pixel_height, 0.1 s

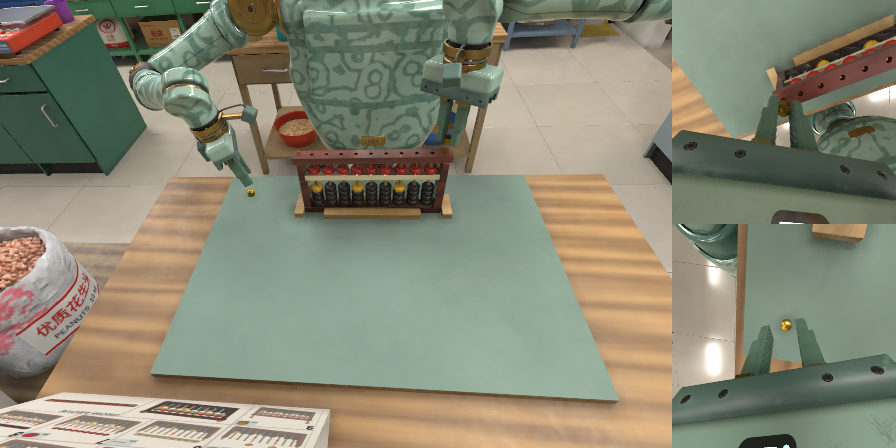R -237 490 625, 25 97 8, 27 1 -96, 29. L 170 368 545, -5 100 -7, -77 0 64, 15. Base. Camera 563, -6 73 69, 100 8 0

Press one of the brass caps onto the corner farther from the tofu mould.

R245174073 L447141182500500500485 B500500500
